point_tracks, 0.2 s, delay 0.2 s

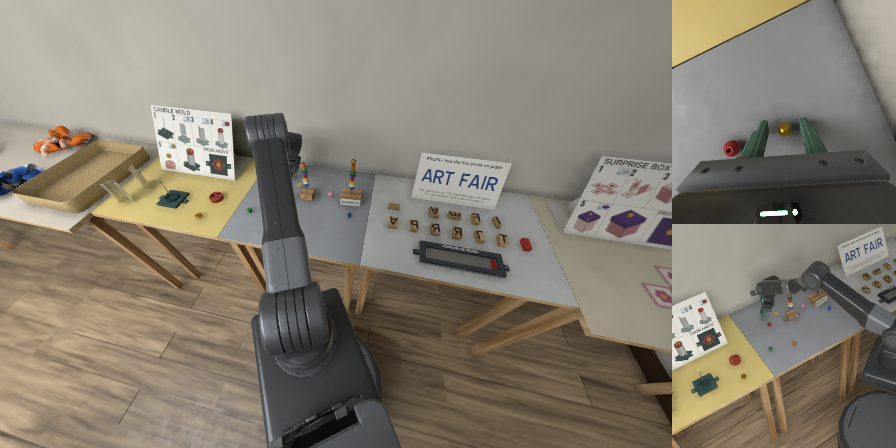R -242 -234 1111, -29 45 85, 53 -66 53, 44. Base. Camera 733, 0 -63 -77
0: (289.0, 159.2, 1.009)
1: (282.0, 179.5, 1.094)
2: (290.4, 172.4, 1.128)
base: (0.000, 0.000, 0.000)

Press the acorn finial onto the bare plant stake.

0: (289.1, 159.2, 1.010)
1: (284.7, 177.3, 1.105)
2: (287.8, 174.6, 1.118)
